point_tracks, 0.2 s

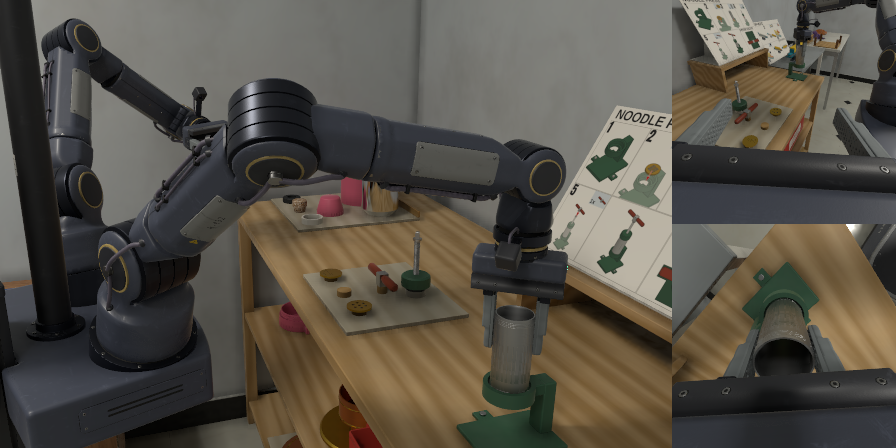R 229 150 847, 0 96 30, -94 -10 33, 50. L -226 -170 1431, 66 34 -67, -75 25 -62, 110. Base. Camera 546, 0 -96 -30
0: (519.5, 251.5, 0.812)
1: (540.0, 343.1, 0.836)
2: (484.7, 334.6, 0.859)
10: (202.6, 131.8, 1.511)
11: (205.6, 150.6, 1.391)
12: (255.9, 140.1, 1.471)
base: (0.000, 0.000, 0.000)

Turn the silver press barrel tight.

0: (519.9, 250.6, 0.811)
1: (536.0, 343.9, 0.831)
2: (489.4, 332.4, 0.862)
